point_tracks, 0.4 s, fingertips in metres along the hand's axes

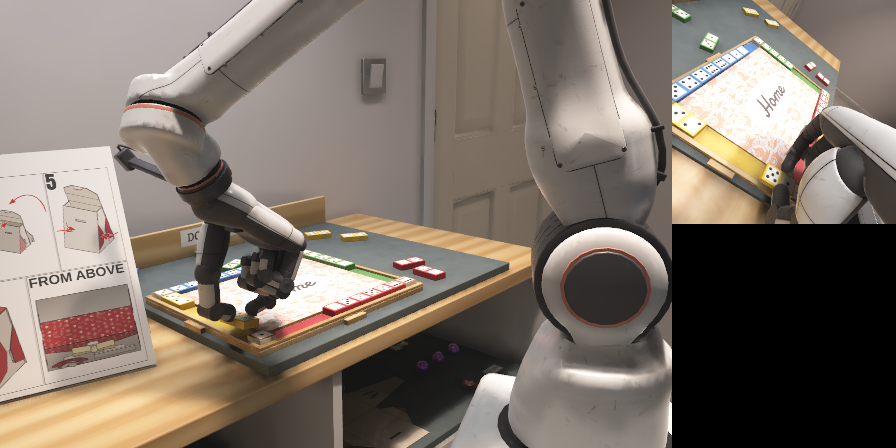R -122 126 859, -6 98 17, 70 -7 71, 9, tips 24 44 155, 25 85 157, 9 64 89, -14 61 80, -31 59 72. Base. Camera 372, -2 -97 -24
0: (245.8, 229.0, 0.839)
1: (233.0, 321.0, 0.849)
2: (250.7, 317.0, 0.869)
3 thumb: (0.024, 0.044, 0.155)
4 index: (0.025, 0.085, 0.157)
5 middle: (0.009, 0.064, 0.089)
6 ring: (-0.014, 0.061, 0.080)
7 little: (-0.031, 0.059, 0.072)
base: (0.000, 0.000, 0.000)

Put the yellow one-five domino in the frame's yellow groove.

0: (247.5, 230.2, 0.840)
1: (236.9, 321.2, 0.854)
2: (249.2, 318.5, 0.868)
3 thumb: (0.025, 0.051, 0.152)
4 index: (0.026, 0.078, 0.154)
6 ring: (-0.014, 0.062, 0.080)
7 little: (-0.030, 0.059, 0.073)
